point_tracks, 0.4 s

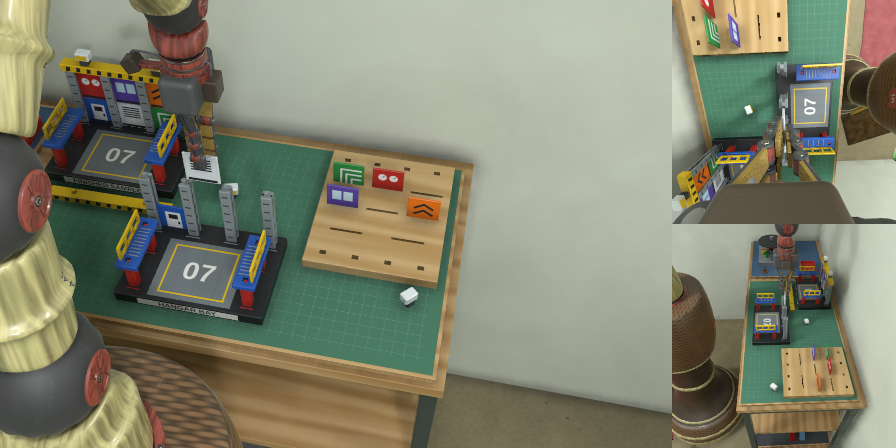R -208 -104 1224, 0 65 76, -20 75 -64, 3. Base. Camera 1094, 1 -65 -76
0: (189.5, 95.3, 1.133)
1: (202.2, 150.2, 1.232)
2: (197.7, 160.4, 1.217)
base: (0.000, 0.000, 0.000)

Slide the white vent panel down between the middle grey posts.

0: (192.4, 110.1, 1.152)
1: (204.9, 163.3, 1.250)
2: (201.0, 172.3, 1.238)
